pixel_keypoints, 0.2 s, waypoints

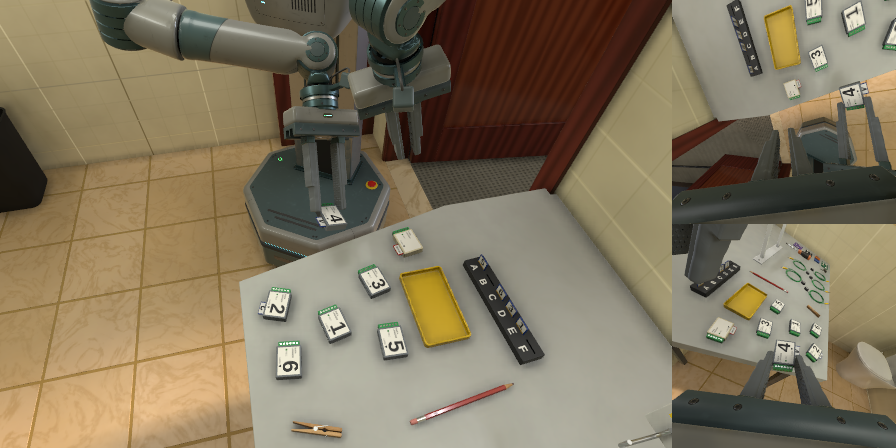R -14 -35 740, 8 100 4, -86 9 -50, 39. L 118 -126 685, 23 46 86, -95 28 10, 16. Camera 654, 1 -62 -78

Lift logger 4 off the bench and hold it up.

R497326538510423532495421526 L522301498532373505547357507
